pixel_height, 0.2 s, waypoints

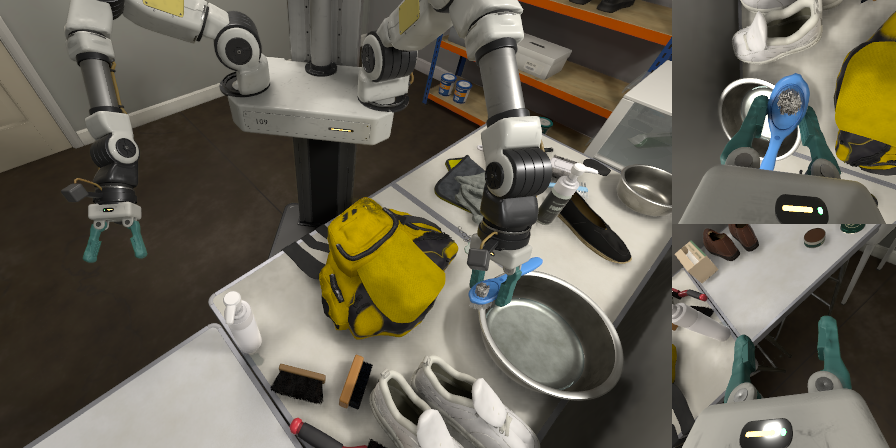R -390 526 370, 10 53 -84, -99 0 -12, 72. L 258 484 282, 4 93 -38, -52 34 79, 32. Camera 703, 2 76 65, 100 -2 0

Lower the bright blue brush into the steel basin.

R115253177501501500501 L531310170500500500491
